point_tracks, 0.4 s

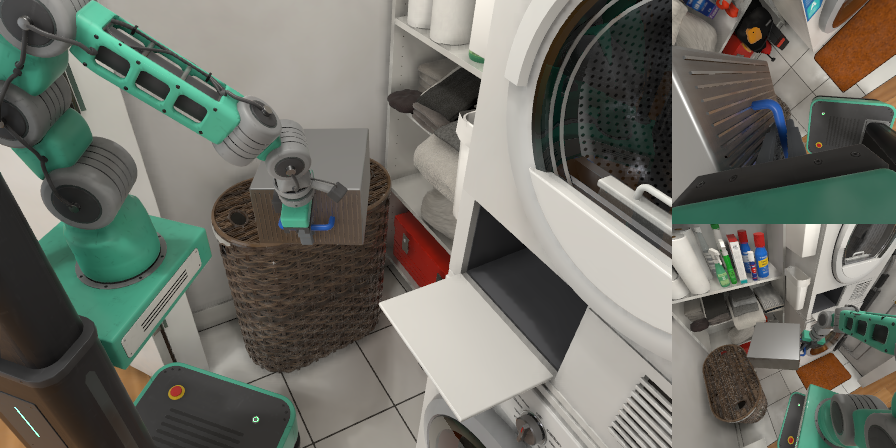R -57 21 1042, 9 53 84, -7 85 -53, 11. Camera 1618, -2 -75 -66
0: (297.8, 199.7, 0.941)
1: (307.2, 227.0, 1.051)
2: (305.7, 240.4, 1.034)

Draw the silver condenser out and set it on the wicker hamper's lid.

0: (309.6, 187.1, 1.036)
1: (313.2, 212.1, 1.147)
2: (314.0, 220.1, 1.138)
